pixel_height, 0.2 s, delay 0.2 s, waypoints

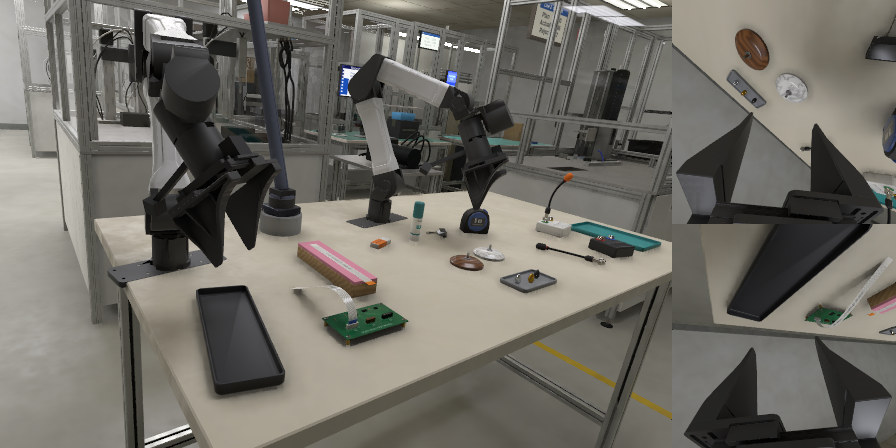R -115 208 526, 61 76 -24, 34 3 94, 75. L 352 217 991, 32 81 -49, 36 37 85, 75. Camera 330, 3 29 96, 100 -10 0

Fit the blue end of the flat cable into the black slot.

R231248123503503500467
